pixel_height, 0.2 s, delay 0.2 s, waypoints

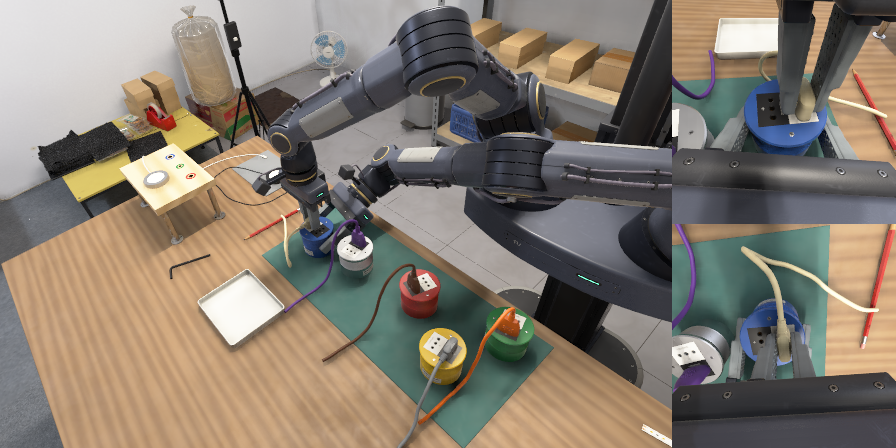R -120 635 694, 2 100 1, -63 0 77, 14. L -112 675 684, -77 49 -41, -47 0 88, 69. Camera 709, -7 68 73, 99 11 0

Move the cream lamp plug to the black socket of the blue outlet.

R310219075500500501486 L317237029500500500490
